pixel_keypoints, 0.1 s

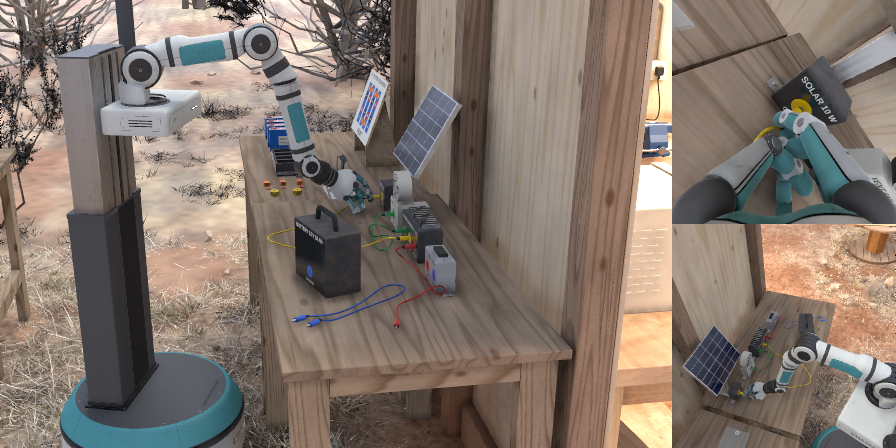R 108 -86 2816, 79 38 48, 29 46 -84, 28, tips 0 32 91, 3 -11 145, -2 7 145, -16 22 108, 18 6 106. Base. Camera 897, -1 -94 -33

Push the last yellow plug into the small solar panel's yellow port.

R507434499535453498538460500t500496510i511508505m510498502r500500500l505502485 B500500500
